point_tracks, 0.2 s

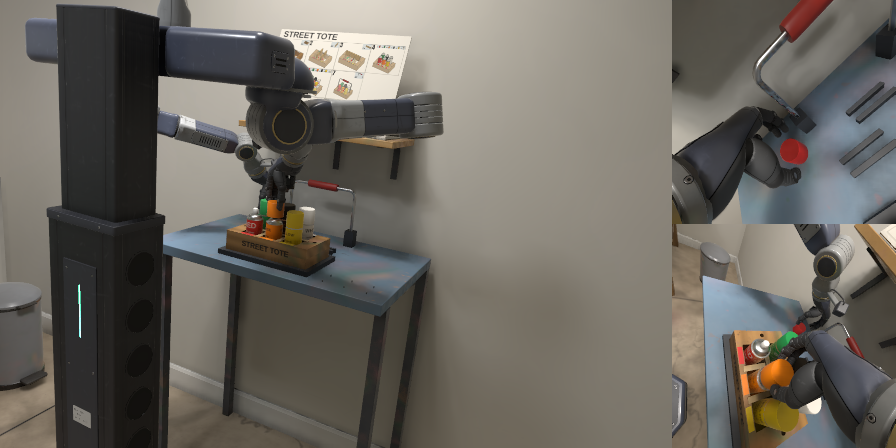R -159 -56 1349, -10 96 25, -42 -27 87, 37, tips 15 21 124, 24 72 125, 6 73 125, -10 43 56, -22 42 51. L -214 -43 1642, -10 96 25, -58 15 -80, 60, tips 15 -9 124, 24 -84 125, 6 -84 125, -10 -40 66, -21 -39 60. Base. Camera 460, 11 -96 -25
0: (278.7, 157.3, 1.320)
1: (278.7, 204.6, 1.325)
2: (272.0, 199.6, 1.374)
3: (0.015, 0.021, 0.124)
4: (0.024, 0.072, 0.125)
5: (0.006, 0.073, 0.125)
6: (-0.010, 0.043, 0.056)
7: (-0.022, 0.042, 0.051)
10: (271.8, 173.1, 1.613)
11: (260.7, 211.2, 1.610)
12: (277.4, 208.1, 1.674)
13: (0.015, -0.009, 0.124)
14: (0.024, -0.084, 0.125)
15: (0.006, -0.084, 0.125)
16: (-0.010, -0.040, 0.066)
17: (-0.021, -0.039, 0.060)
base: (0.000, 0.000, 0.000)

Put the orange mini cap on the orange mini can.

0: (279.4, 159.9, 1.321)
1: (277.6, 206.4, 1.333)
2: (272.7, 202.5, 1.369)
3: (0.020, 0.067, 0.103)
4: (0.021, 0.047, 0.117)
5: (0.005, 0.051, 0.116)
6: (-0.011, 0.043, 0.055)
7: (-0.021, 0.041, 0.051)
10: (271.8, 173.1, 1.613)
11: (260.6, 211.2, 1.610)
12: (277.5, 208.1, 1.675)
13: (0.015, -0.010, 0.124)
16: (-0.010, -0.040, 0.065)
